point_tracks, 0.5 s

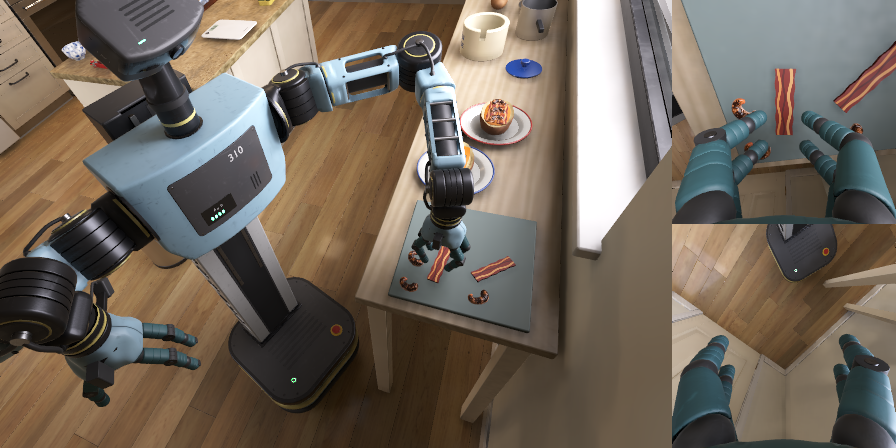R -277 213 544, 12 61 78, 93 -35 13, 112, tips 19 -66 131, 19 66 131, -19 66 131, -19 -66 131. L 231 71 827, 13 62 78, 87 31 -39, 35, tips 19 26 131, 19 -26 131, -19 -26 131, -19 26 131. Base. Camera 788, -12 -61 -78
0: (94.5, 337.3, 0.450)
1: (100.5, 386.0, 0.535)
2: (189.8, 350.4, 0.552)
3: (0.019, -0.066, 0.131)
4: (0.019, 0.066, 0.131)
5: (-0.019, 0.066, 0.131)
6: (-0.019, -0.066, 0.131)
10: (443.8, 221.7, 0.734)
11: (450.6, 259.2, 0.816)
12: (426.5, 250.7, 0.838)
13: (0.019, 0.026, 0.131)
14: (0.019, -0.026, 0.131)
15: (-0.019, -0.026, 0.131)
16: (-0.019, 0.026, 0.131)
base: (0.000, 0.000, 0.000)

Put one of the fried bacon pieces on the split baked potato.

0: (94.7, 336.9, 0.450)
1: (100.7, 385.6, 0.535)
2: (190.0, 350.1, 0.552)
10: (449.6, 210.7, 0.749)
11: (455.7, 248.6, 0.831)
12: (431.8, 240.4, 0.853)
14: (0.019, -0.026, 0.132)
15: (-0.019, -0.027, 0.131)
